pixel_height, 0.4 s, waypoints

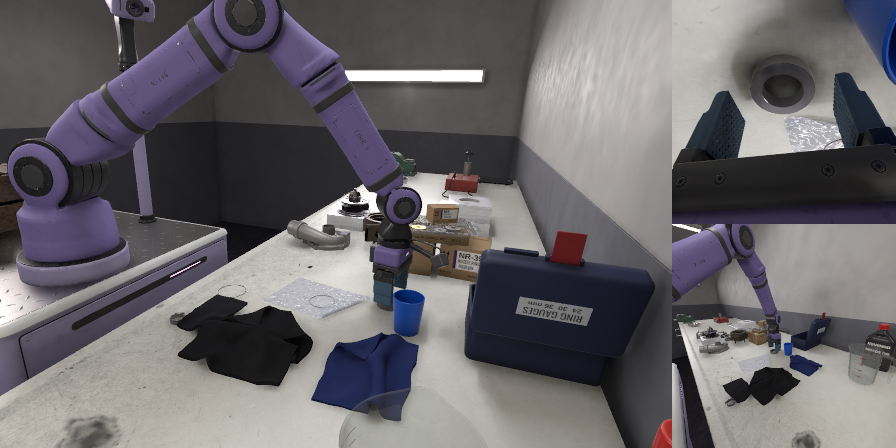R 127 365 733, -1 100 0, -48 0 -88, 78. Camera 402, 1 29 96, 100 -3 0

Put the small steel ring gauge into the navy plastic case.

R389297018
